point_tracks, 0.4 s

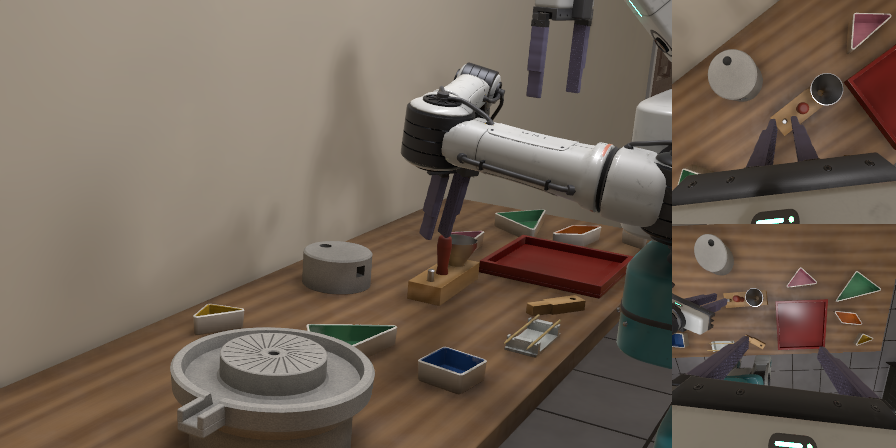R 382 -238 1714, -6 96 26, 66 -16 74, 128. L 167 9 1634, -20 86 47, 86 -9 51, 27. Base. Camera 553, 5 -96 -26
0: (561.9, 17.2, 1.682)
1: (532.0, 89.5, 1.660)
2: (573.8, 84.6, 1.768)
10: (453.4, 164.5, 1.578)
11: (446.4, 227.1, 1.646)
12: (423.8, 229.6, 1.622)
base: (0.000, 0.000, 0.000)

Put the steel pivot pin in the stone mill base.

0: (561.9, 17.3, 1.682)
1: (531.9, 89.6, 1.660)
2: (573.8, 84.7, 1.769)
10: (450.9, 183.9, 1.585)
11: (444.1, 245.3, 1.654)
12: (421.6, 248.1, 1.630)
